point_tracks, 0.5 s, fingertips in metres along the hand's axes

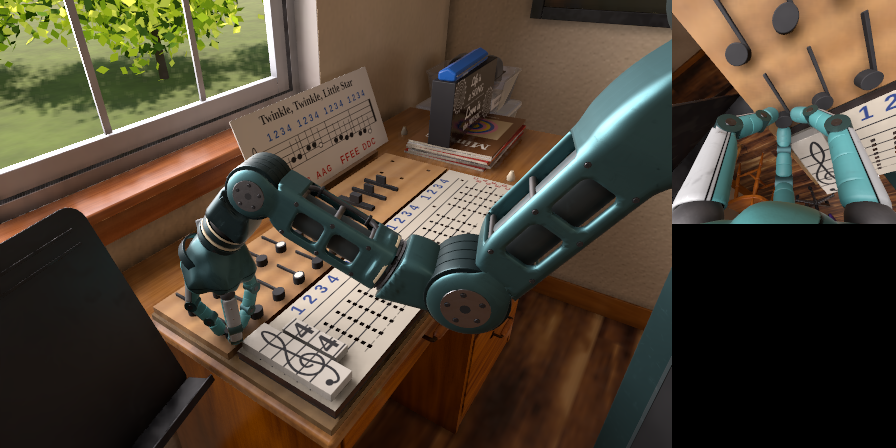R -152 148 685, 3 85 53, 99 3 -11, 18, tips 0 -17 153, 16 9 153, -14 8 153. Base. Camera 528, -3 -85 -53
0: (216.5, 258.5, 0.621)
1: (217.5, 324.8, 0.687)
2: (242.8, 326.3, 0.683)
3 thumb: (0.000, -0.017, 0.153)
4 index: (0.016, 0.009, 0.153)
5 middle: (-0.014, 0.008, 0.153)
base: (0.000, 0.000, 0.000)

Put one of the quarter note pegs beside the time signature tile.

0: (215.8, 252.4, 0.616)
1: (222.8, 320.1, 0.681)
2: (236.5, 320.9, 0.678)
3 thumb: (0.000, -0.007, 0.148)
4 index: (0.004, 0.002, 0.146)
5 middle: (-0.002, 0.000, 0.146)
